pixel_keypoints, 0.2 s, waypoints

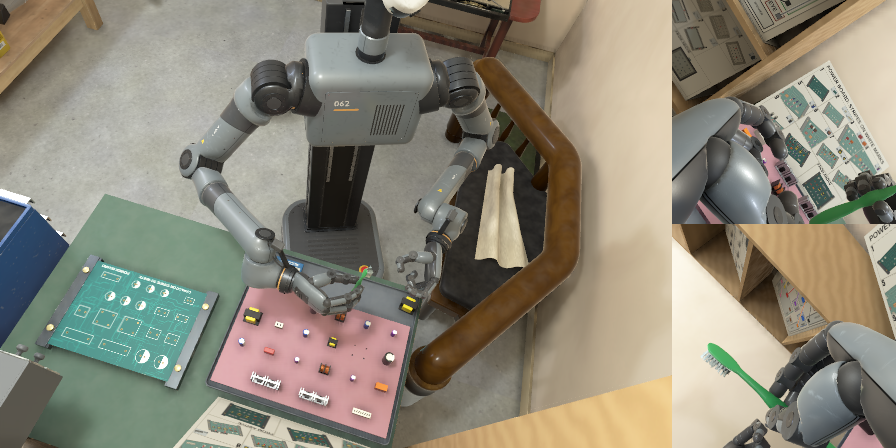R 42 137 1000, 94 -19 28, 31 79 -53, 7, tips 17 34 123, 25 59 124, 6 57 125, -13 55 120. L 155 134 1077, -93 27 -25, -33 -91 24, 18, tips 17 -23 107, 26 -70 109, 6 -44 75, -13 -40 67. Base. Camera 1164, 8 -49 -87

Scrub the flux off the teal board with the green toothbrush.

R475610511525583502528595505t504528488i499482493m500490495r500497499 L607560500561573499565591501t500500500i501500500m500500499r500501500 B500500500
